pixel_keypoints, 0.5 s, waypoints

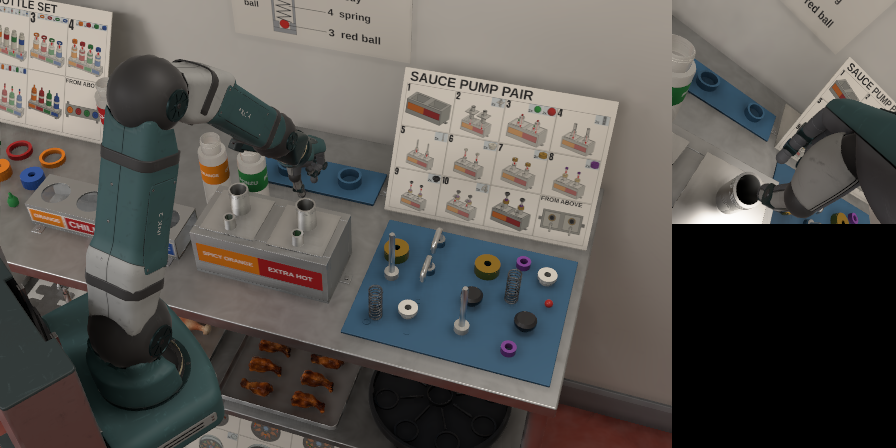R -52 -74 1683, 3 70 71, 50 -63 60, 16, tips 15 25 124, 15 68 126, 7 43 74. Base. Camera 1350, -3 -70 -71

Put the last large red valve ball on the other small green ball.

R579404480570483483582472478t500500500i500499499m499500500 B500500500
